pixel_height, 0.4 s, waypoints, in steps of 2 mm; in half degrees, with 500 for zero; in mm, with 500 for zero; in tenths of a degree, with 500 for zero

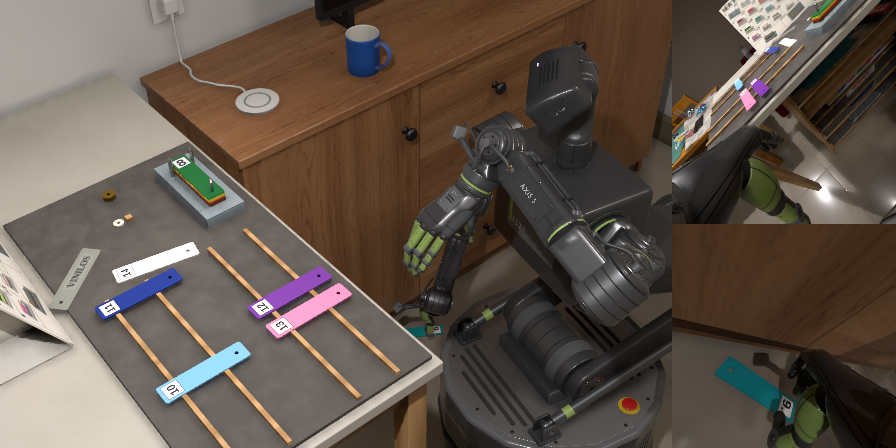R 137 1912 1770, 1 100 0, -10 0 100, 31, tips 15 15 107, 16 78 107, 6 43 74, -10 40 66, -21 39 60. L 115 1108 1199, 0 100 0, 91 0 42, 96, tips 15 12 123, 21 -106 124, 4 -106 125, -13 -107 122, -28 -104 102. Base. Camera 1945, -4 65 76, 100 6 0

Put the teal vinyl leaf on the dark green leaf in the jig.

R423332000500500499501t501499499i500500500m500500500r500500499l500500500 L438250418500500500500 B500500500
